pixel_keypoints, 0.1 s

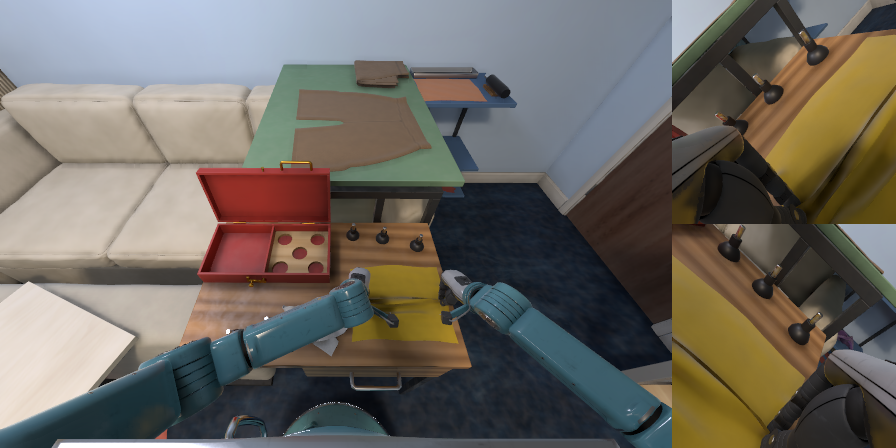R 286 199 663, 0 65 76, 1 -76 65, 0, tips 15 37 125, 17 50 125, 6 45 63. L 62 194 669, 0 64 77, -17 75 -63, 0, tips 15 -38 125, 17 -51 126, 6 -45 63. Base. Head 0 50. Camera 1352, 0 -64 -76

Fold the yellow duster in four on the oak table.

R625569471608609474606599475t503524491i504481492m500500501 L526566471522605474523595475t502480493i504520491m500500500 B500500500
